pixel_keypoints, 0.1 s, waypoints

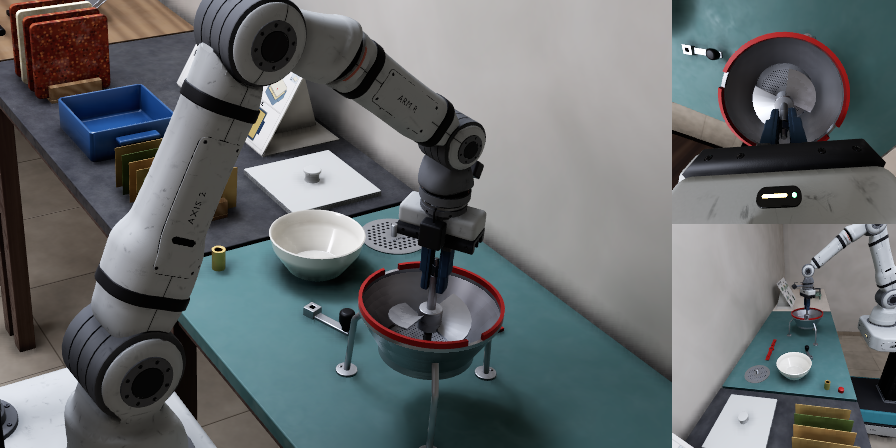R 139 81 1578, -6 86 51, 90 26 -35, 12. Camera 1880, 5 -86 -50

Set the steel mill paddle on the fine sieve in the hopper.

R604494507588600505601605508
